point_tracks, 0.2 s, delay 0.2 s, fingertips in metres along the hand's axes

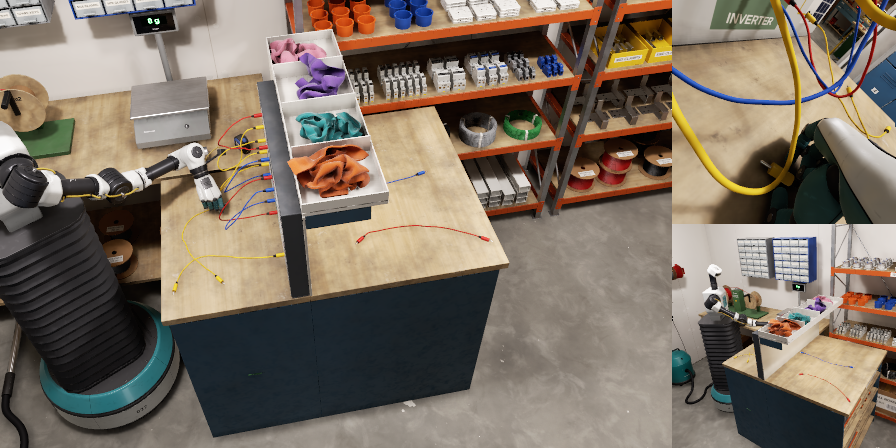R -434 -59 2377, 10 69 71, 47 60 -65, 16, tips 17 25 107, 17 68 108, 7 44 71, -10 41 63, -22 40 57. Base. Camera 1691, -3 -68 -73
0: (210.1, 183.2, 2.291)
1: (216.1, 204.3, 2.389)
2: (219.5, 209.9, 2.365)
3 thumb: (0.017, 0.025, 0.107)
4 index: (0.017, 0.068, 0.108)
5 middle: (0.007, 0.044, 0.071)
6 ring: (-0.010, 0.041, 0.063)
7 little: (-0.022, 0.040, 0.057)
base: (0.000, 0.000, 0.000)

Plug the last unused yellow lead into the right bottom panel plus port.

0: (209.8, 181.1, 2.285)
1: (215.8, 202.3, 2.382)
2: (219.2, 208.0, 2.359)
3 thumb: (0.017, 0.026, 0.107)
5 middle: (0.006, 0.044, 0.075)
6 ring: (-0.010, 0.041, 0.066)
7 little: (-0.021, 0.039, 0.059)
